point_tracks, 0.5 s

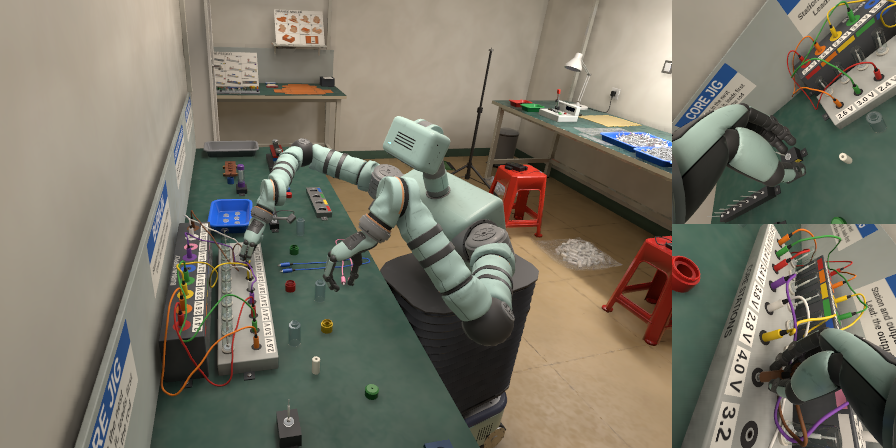R -253 98 1302, -33 83 46, -27 38 -88, 1, tips 12 33 103, 21 50 105, 4 43 104. L 14 116 905, -5 89 45, 91 -15 38, 21, tips 13 -22 105, 20 -56 106, 5 -56 106. Base. Camera 747, 5 -89 -45
0: (257.0, 222.4, 1.248)
1: (248.1, 255.5, 1.312)
2: (244.8, 258.8, 1.293)
3: (0.012, 0.033, 0.103)
4: (0.021, 0.050, 0.105)
5: (0.004, 0.043, 0.104)
10: (345.4, 227.7, 0.851)
11: (351.3, 279.2, 0.913)
12: (332.4, 283.2, 0.897)
13: (0.013, -0.022, 0.105)
14: (0.020, -0.056, 0.106)
15: (0.005, -0.056, 0.106)
base: (0.000, 0.000, 0.000)

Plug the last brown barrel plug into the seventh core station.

0: (259.9, 225.5, 1.247)
1: (248.7, 257.0, 1.313)
2: (245.6, 260.2, 1.295)
3: (0.016, 0.044, 0.100)
4: (0.018, 0.040, 0.102)
5: (0.004, 0.040, 0.103)
10: (345.0, 228.2, 0.850)
11: (351.1, 279.6, 0.912)
12: (332.0, 283.8, 0.896)
13: (0.012, -0.021, 0.105)
14: (0.020, -0.057, 0.105)
